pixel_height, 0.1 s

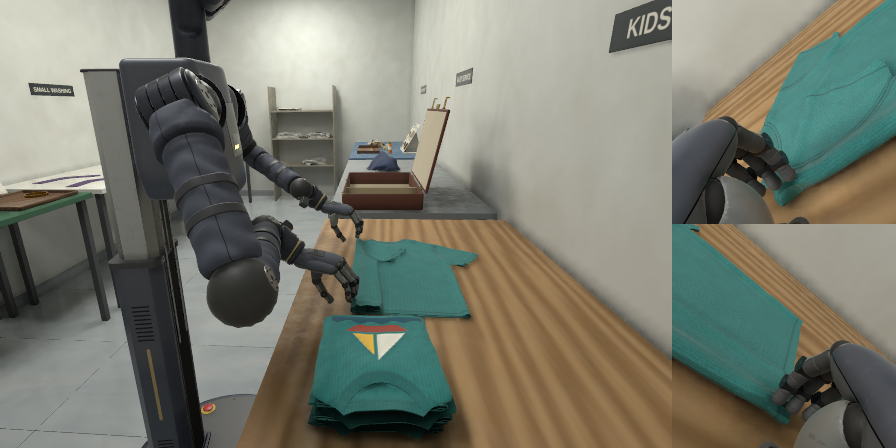R 2 410 781, 30 95 -3, 95 -30 -8, 32, tips 15 23 124, 21 70 125, 4 70 125, -13 70 122, -28 73 109. L 39 409 1192, 30 95 -2, -95 31 8, 31, tips 15 -24 124, 21 -70 125, 4 -70 125, -12 -71 122, -28 -72 109. Base. Camera 443, 0 29 96, 100 2 0

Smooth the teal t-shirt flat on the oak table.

R339290042500500506501t500499501i500500500m500500500r500500500l500500500 L349232043500500506501t500501500i500499500m500500500r500500500l500500500 B500500500
